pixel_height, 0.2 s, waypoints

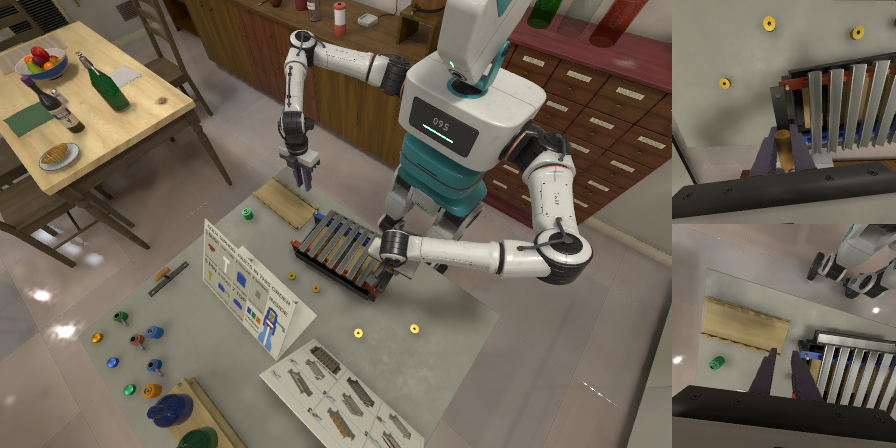R -150 784 624, -3 100 -5, 84 -1 -55, 27. L 135 819 317, 12 98 17, -83 1 56, 21. Base. Camera 986, -4 86 51, 100 5 0

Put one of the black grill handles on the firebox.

R303184202 L386266156501499501479 B500500500
